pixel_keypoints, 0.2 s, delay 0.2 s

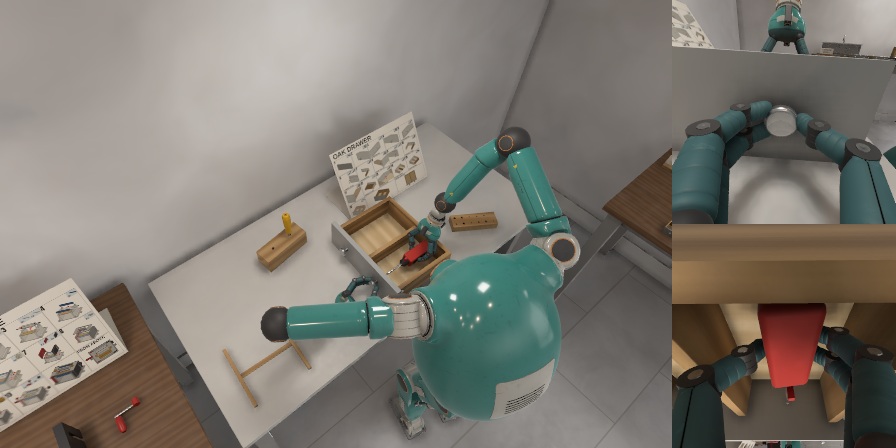R 297 102 1585, -30 74 60, 63 63 -46, 35, tips 0 -22 142, 12 30 147, -12 30 148. L 125 216 1503, 78 -50 38, 63 61 -48, 20, tips 0 18 145, 12 -19 146, -12 -19 146. Base. Camera 1403, -2 -60 -80

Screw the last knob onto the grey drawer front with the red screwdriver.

R593504500576534498583545502t500538478i500461482m500460482 L508620500539598498530584502t500504500i500497500m500497500 B500500500
